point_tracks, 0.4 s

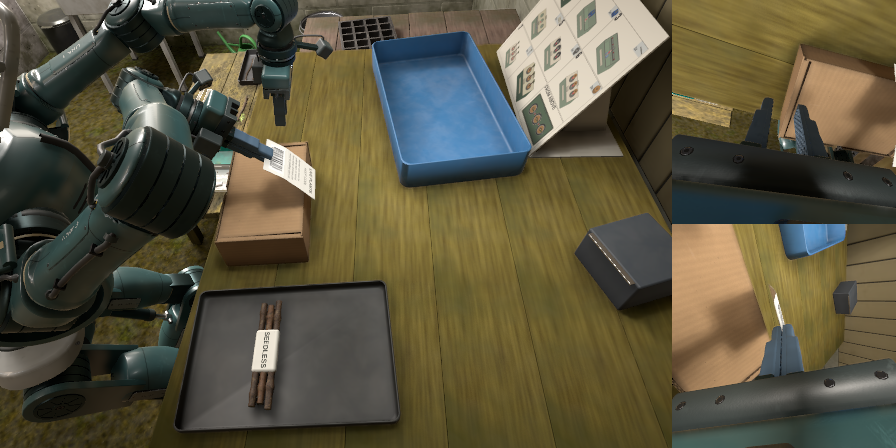R -122 -120 713, 82 34 46, 58 -51 -63, 0. L -110 -219 836, -5 62 79, 1 79 -62, 26. Base. Camera 1515, -8 -62 -78
0: (195.2, 120.6, 0.658)
1: (260.9, 156.4, 0.719)
2: (266.4, 149.1, 0.707)
10: (276.6, 57.6, 0.742)
11: (279.2, 120.6, 0.822)
12: (280.9, 106.2, 0.851)
base: (0.000, 0.000, 0.000)

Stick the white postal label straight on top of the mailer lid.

0: (170.5, 112.7, 0.668)
1: (235.9, 151.0, 0.731)
2: (241.2, 143.9, 0.719)
10: (276.3, 57.6, 0.742)
11: (279.0, 120.6, 0.822)
12: (280.7, 106.1, 0.851)
